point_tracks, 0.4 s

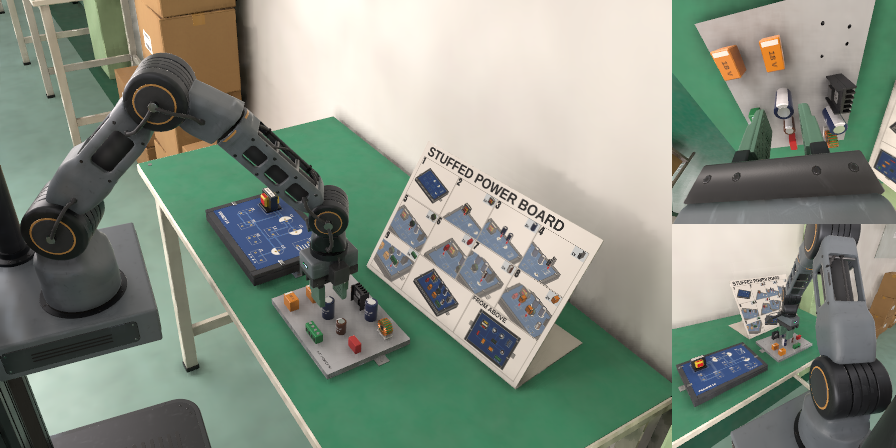R -13 131 1245, 0 81 58, 87 -29 41, 36. Base. Camera 1703, 1 -82 -58
0: (327.8, 241.5, 1.175)
1: (315.1, 296.7, 1.233)
2: (340.6, 287.0, 1.256)
base: (0.000, 0.000, 0.000)

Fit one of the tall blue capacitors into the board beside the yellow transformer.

0: (327.2, 243.3, 1.180)
1: (314.6, 298.2, 1.238)
2: (340.0, 288.6, 1.261)
